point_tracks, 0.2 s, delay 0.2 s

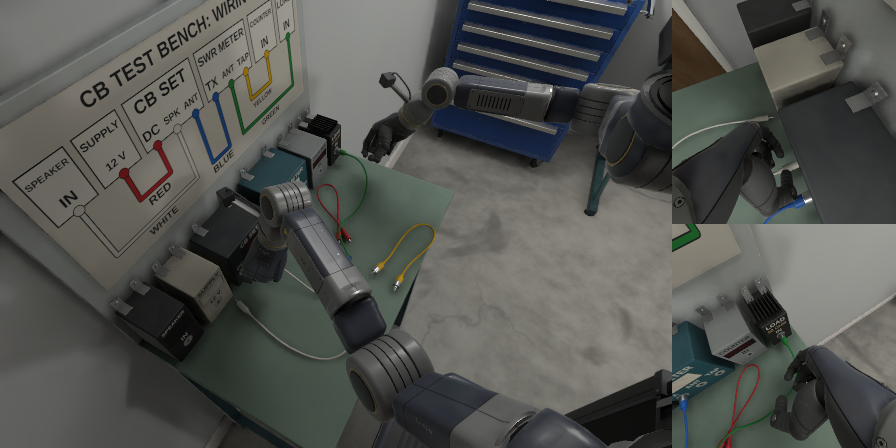R 74 -154 931, -48 84 24, -25 -39 89, 12, tips 17 28 106, 17 66 108, 6 43 74, -10 40 66, -21 39 60. L -160 72 821, -10 3 99, 39 -92 7, 9, tips 17 -30 107, 18 -64 108, 6 -42 70, -10 -41 61, -22 -40 55. Base. Camera 1602, -1 -60 -80
0: (391.1, 114.7, 0.902)
1: (367.8, 161.4, 0.916)
2: (363.6, 158.2, 0.945)
3: (0.017, 0.028, 0.106)
4: (0.017, 0.066, 0.108)
5: (0.006, 0.043, 0.074)
6: (-0.010, 0.040, 0.066)
7: (-0.021, 0.039, 0.060)
10: (253.9, 260.0, 0.701)
11: (262.8, 250.4, 0.822)
12: (257.4, 262.7, 0.820)
13: (0.017, -0.030, 0.107)
14: (0.018, -0.064, 0.108)
15: (0.006, -0.042, 0.070)
16: (-0.010, -0.041, 0.061)
17: (-0.022, -0.040, 0.055)
base: (0.000, 0.000, 0.000)

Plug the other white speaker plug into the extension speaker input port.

0: (391.1, 114.7, 0.902)
1: (367.9, 161.4, 0.916)
2: (363.6, 158.1, 0.945)
6: (-0.010, 0.040, 0.065)
10: (277.0, 256.2, 0.673)
11: (278.1, 251.5, 0.793)
12: (270.4, 263.1, 0.788)
13: (0.018, -0.030, 0.107)
14: (0.018, -0.063, 0.108)
15: (0.006, -0.043, 0.073)
16: (-0.010, -0.041, 0.064)
17: (-0.021, -0.040, 0.058)
